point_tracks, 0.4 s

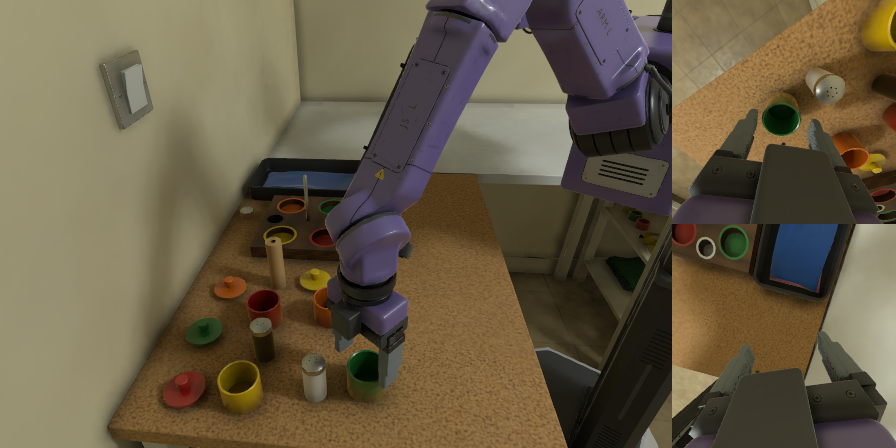R 178 -235 1025, -28 85 44, -31 -51 80, 92. L 40 181 583, 3 84 55, -68 -38 62, 72. Base. Camera 532, -3 -84 -55
0: (428.3, 74.1, 0.972)
1: (420.7, 132.8, 0.980)
2: (399.6, 117.3, 1.070)
10: (365.4, 289.6, 0.517)
11: (341.1, 337.5, 0.611)
12: (390.0, 376.5, 0.554)
base: (0.000, 0.000, 0.000)

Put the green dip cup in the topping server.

10: (365.1, 304.7, 0.529)
11: (341.1, 349.5, 0.623)
12: (389.1, 388.9, 0.566)
